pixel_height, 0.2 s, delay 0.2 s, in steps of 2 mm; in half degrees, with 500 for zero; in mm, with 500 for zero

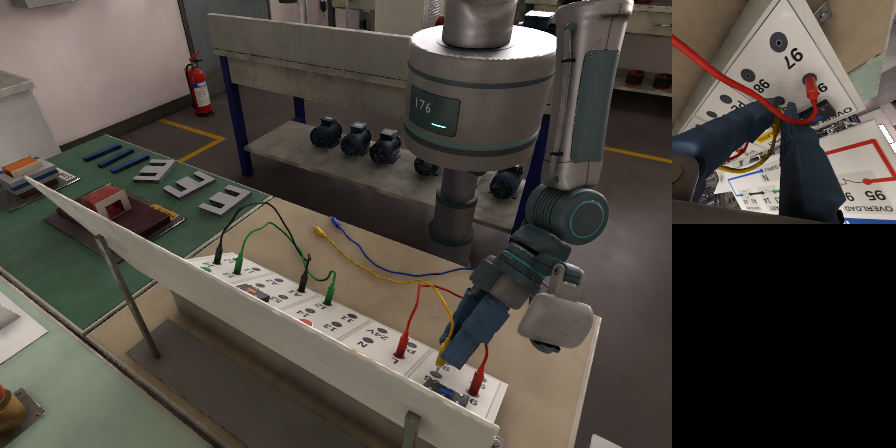R 147 510 359, -60 69 -40, 4 -48 -88, 11. Camera 1418, -2 60 80, 100 4 0

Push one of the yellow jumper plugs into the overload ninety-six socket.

R451359450500500500489
